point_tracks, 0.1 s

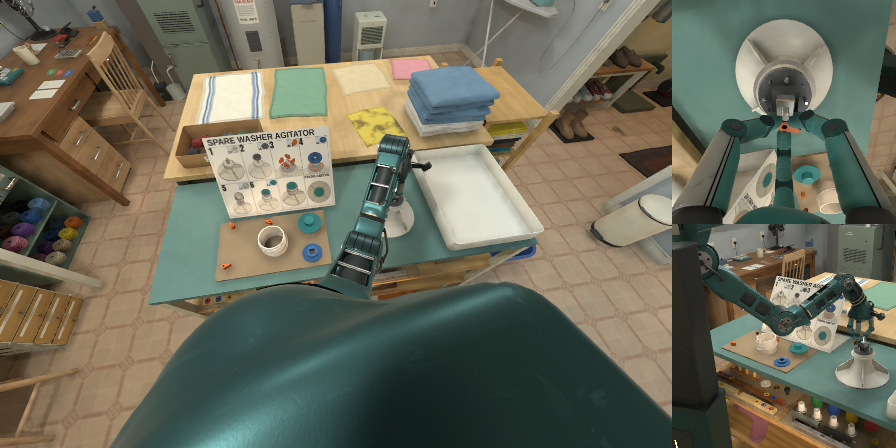R 182 -115 783, 1 51 86, -56 72 -42, 10, tips 0 -12 152, 11 6 152, -14 8 152. Camera 767, 0 -50 -86
0: (395.3, 164.3, 0.680)
1: (389.6, 186.9, 0.789)
2: (385.6, 192.7, 0.777)
3: (0.000, -0.012, 0.152)
4: (0.011, 0.006, 0.152)
5: (-0.014, 0.008, 0.152)

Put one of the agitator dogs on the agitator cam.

0: (395.7, 164.4, 0.680)
1: (389.8, 187.2, 0.790)
2: (386.1, 192.5, 0.778)
4: (0.011, 0.007, 0.152)
